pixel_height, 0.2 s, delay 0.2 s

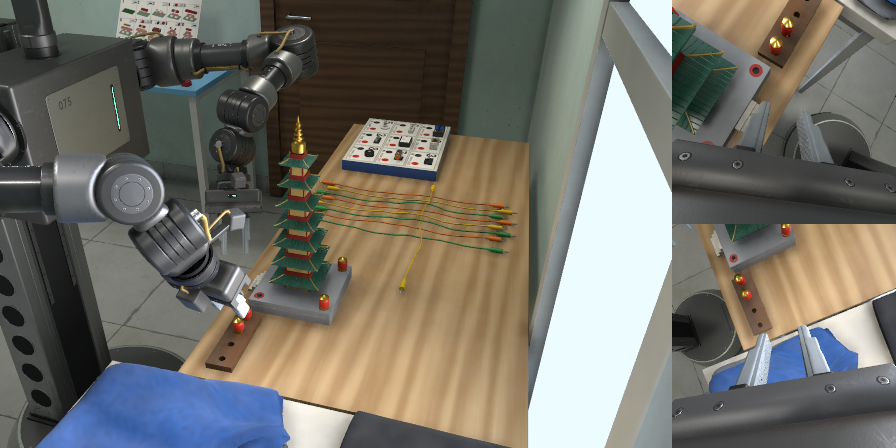R -157 567 716, 22 87 45, 90 0 -44, 33. L -201 663 1020, 3 85 -53, -100 0 -6, 33. Base. Camera 762, 0 51 86, 100 -1 0

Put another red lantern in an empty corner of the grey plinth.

R229304194 L233276096503490500500
